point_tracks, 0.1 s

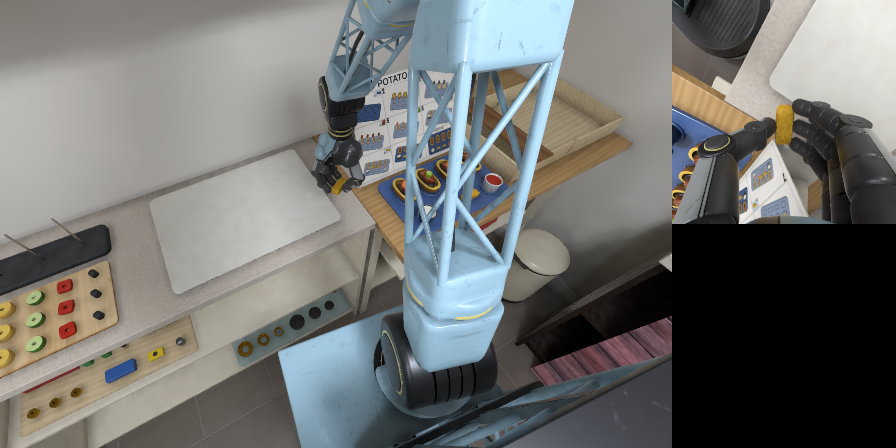R 9 -117 881, -1 57 82, -87 -41 27, 19, tips 0 -22 175, 30 19 177, 0 21 178, -30 19 178. Camera 761, 0 -57 -82
0: (339.0, 149.8, 0.782)
1: (344.3, 184.5, 0.876)
2: (332.2, 179.3, 0.886)
3: (0.000, -0.022, 0.175)
4: (0.030, 0.019, 0.177)
5: (0.000, 0.021, 0.178)
6: (-0.030, 0.019, 0.178)

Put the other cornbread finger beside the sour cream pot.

0: (361.3, 149.9, 0.779)
1: (362.1, 184.1, 0.874)
2: (354.8, 180.3, 0.882)
3: (0.000, -0.017, 0.173)
4: (0.030, 0.017, 0.177)
5: (0.000, 0.015, 0.176)
6: (-0.030, 0.016, 0.177)
